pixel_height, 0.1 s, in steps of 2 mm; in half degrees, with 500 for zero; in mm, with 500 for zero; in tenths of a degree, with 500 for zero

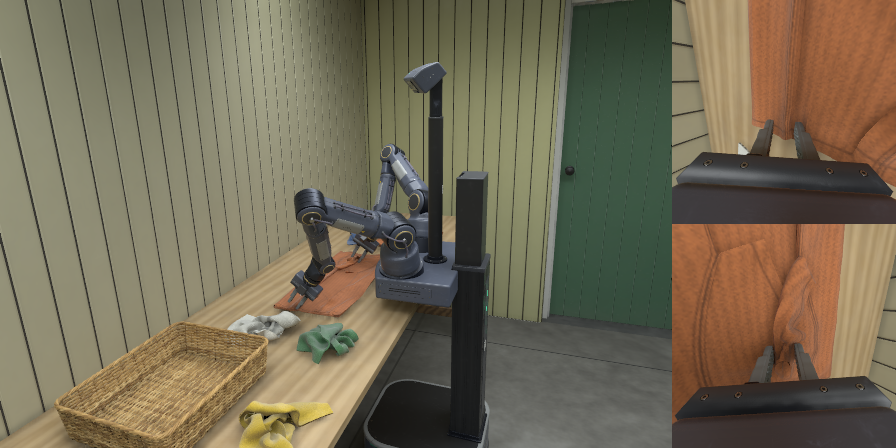R 56 779 2122, -48 85 21, -78 -53 34, 30. L -196 785 1680, -54 81 24, 74 59 -33, 29. Base. Camera 1612, -1 28 96, 100 5 0

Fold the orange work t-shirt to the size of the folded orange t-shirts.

R357255422500500499500 L295299420498501494503
